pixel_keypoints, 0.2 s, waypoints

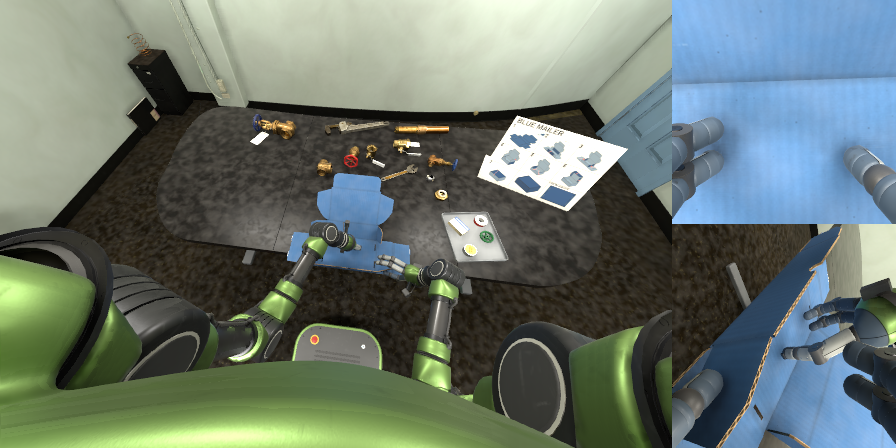R 181 163 848, -79 -14 60, -39 -64 -66, 77, tips 0 -48 146, 12 45 147, -12 46 147. L 37 92 957, 4 20 98, 97 23 -9, 76, tips 0 47 146, 12 -46 147, -12 -46 147. Base. Camera 1645, 0 -50 -86

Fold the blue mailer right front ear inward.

R574559520546559522539536514t500500499i500500500m500500500 L507528512516538511498530510t500501501i500500500m500504502 B500500500
